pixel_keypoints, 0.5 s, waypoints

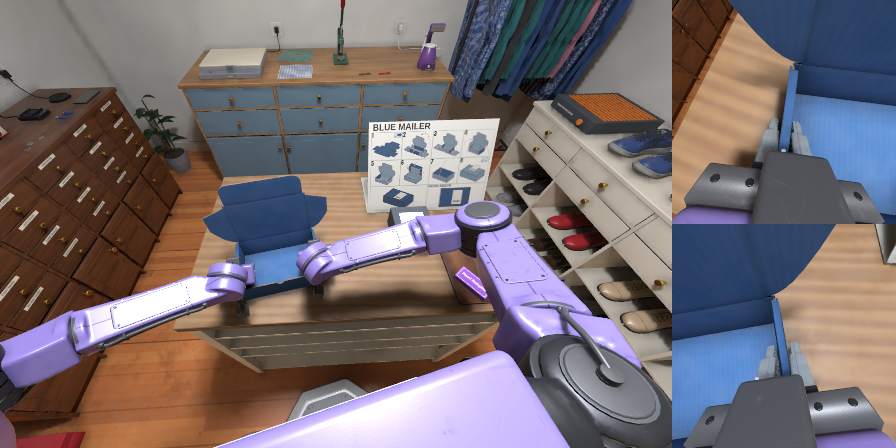R -59 86 752, -9 0 100, 97 -21 9, 20. L -279 137 726, -22 7 97, 97 -10 23, 18. Base. Head -16 52. Camera 1538, 0 -62 -79

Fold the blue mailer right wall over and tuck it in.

R480551519475544517485541515 L399582522409569517400572519 B500500500
